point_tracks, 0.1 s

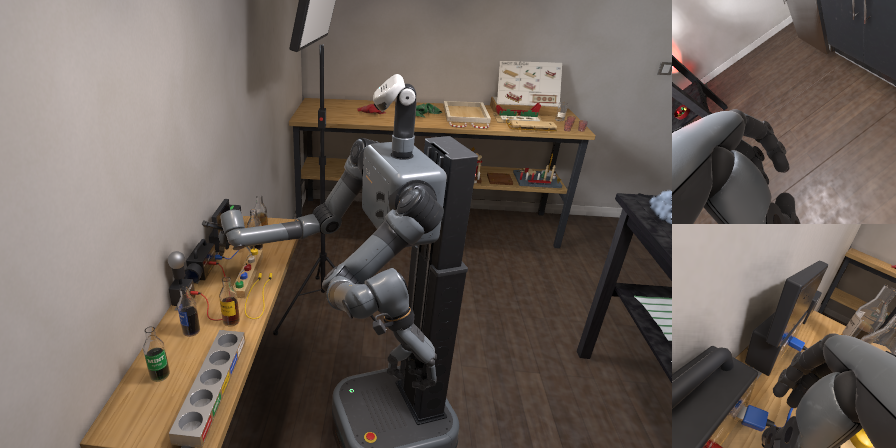R -428 93 1893, -31 82 48, 2 -50 86, 30, tips 17 24 124, 26 70 125, 6 70 124, -13 40 66. L 156 346 1095, -25 89 38, -95 -31 10, 10, tips 17 -28 108, 26 -65 109, 6 -44 75, -13 -41 67. Base. Camera 1084, 1 -87 -49
0: (228.5, 221.5, 1.835)
1: (220.7, 251.1, 1.872)
2: (223.5, 243.9, 1.915)
3: (0.017, 0.024, 0.124)
4: (0.026, 0.070, 0.125)
5: (0.006, 0.070, 0.124)
6: (-0.013, 0.040, 0.066)
10: (423.3, 336.7, 1.049)
11: (399.4, 378.5, 1.096)
12: (412.4, 383.1, 1.093)
13: (0.017, -0.028, 0.108)
14: (0.026, -0.065, 0.109)
15: (0.006, -0.044, 0.075)
16: (-0.013, -0.041, 0.067)
base: (0.000, 0.000, 0.000)

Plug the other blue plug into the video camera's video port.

0: (225.6, 223.8, 1.844)
1: (219.9, 253.8, 1.881)
2: (221.6, 246.5, 1.923)
3: (0.017, 0.023, 0.124)
4: (0.025, 0.070, 0.124)
6: (-0.013, 0.041, 0.066)
10: (423.5, 336.8, 1.049)
11: (399.5, 378.6, 1.096)
12: (412.6, 383.2, 1.093)
15: (0.006, -0.044, 0.074)
